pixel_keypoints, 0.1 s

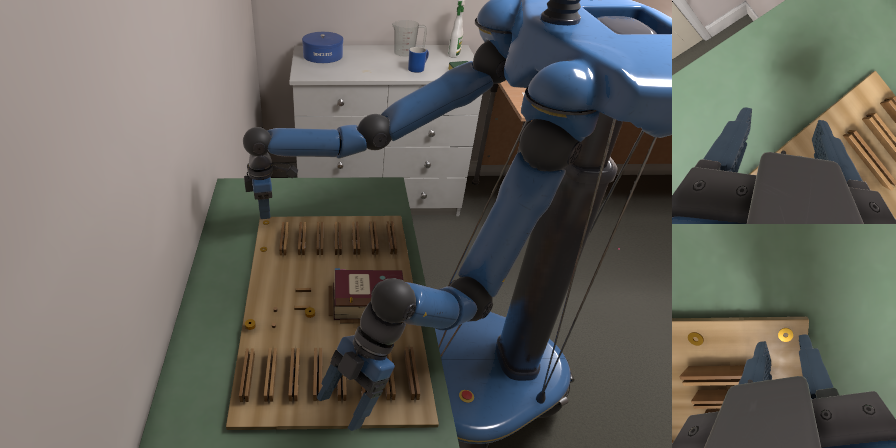R -204 -39 1523, 0 78 62, -19 -61 77, 34. L 9 328 950, -40 89 22, -68 -45 57, 70. Base. Camera 973, 0 -79 -62

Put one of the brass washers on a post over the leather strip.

R425428502 L531689501487748501522797501 B500500500
